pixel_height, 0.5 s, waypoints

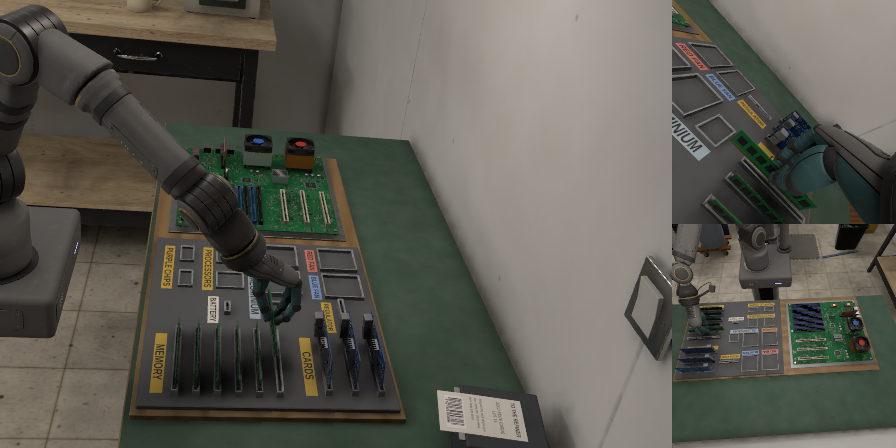R 4 716 965, -1 100 0, 99 1 12, 0, tips 13 32 104, 20 45 105, 6 45 105. Base. Camera 798, 7 49 87, 99 -13 0

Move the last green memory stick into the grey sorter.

R279340063499500499499t500503499i499498499m500498499 B500500500
